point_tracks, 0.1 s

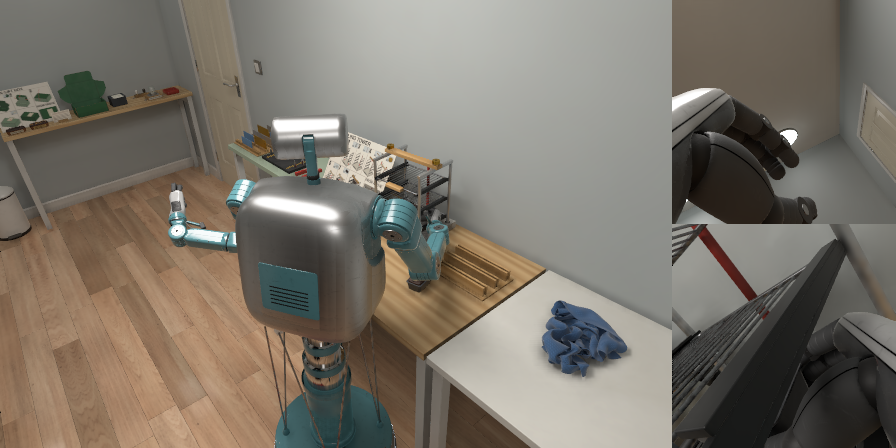R 340 -44 1948, -63 -17 76, 75 -40 53, 46, tips 15 12 124, 21 75 125, 4 72 125. L -622 -122 1885, -19 -34 92, 16 91 37, 28, tips 15 -25 124, 21 -68 125, 4 -68 125. Base. Camera 1871, -8 -85 -52
0: (440.1, 217.0, 1.857)
1: (411.8, 215.5, 1.930)
2: (422.3, 209.4, 1.966)
3: (0.015, 0.012, 0.124)
4: (0.021, 0.075, 0.125)
5: (0.004, 0.072, 0.125)
10: (176.5, 201.6, 1.775)
11: (181.7, 198.2, 1.894)
12: (178.3, 187.0, 1.876)
13: (0.015, -0.025, 0.124)
14: (0.021, -0.068, 0.125)
15: (0.004, -0.068, 0.125)
base: (0.000, 0.000, 0.000)

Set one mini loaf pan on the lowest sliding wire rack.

0: (440.1, 216.9, 1.856)
1: (413.1, 214.6, 1.935)
2: (420.9, 210.0, 1.961)
3: (0.017, 0.044, 0.117)
4: (0.020, 0.055, 0.120)
5: (0.004, 0.061, 0.122)
10: (176.5, 201.6, 1.775)
11: (181.7, 198.2, 1.894)
12: (178.2, 186.9, 1.876)
